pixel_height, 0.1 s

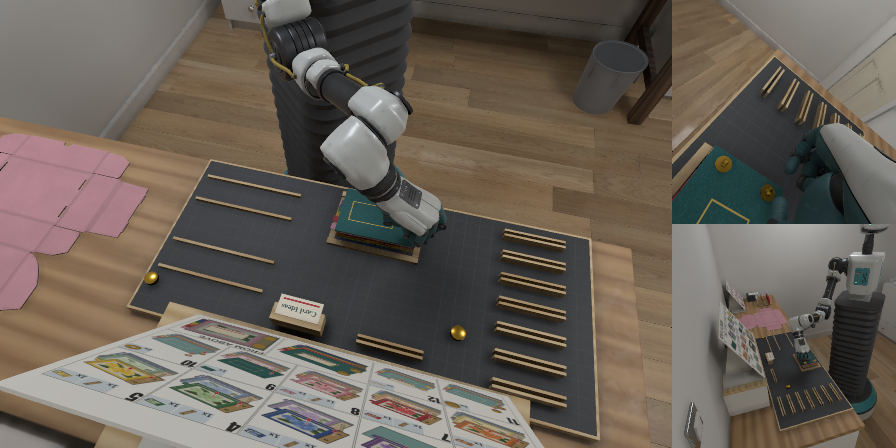R 116 641 390, 0 100 0, 96 0 -27, 14, tips 17 26 107, 17 67 108, 6 43 74, -10 40 66, -22 39 60. Base. Camera 725, -2 85 53, 100 3 0

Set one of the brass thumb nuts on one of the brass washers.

R410229084500500500515t500488513i500516515m499505522r500500500l500500500 B500500500
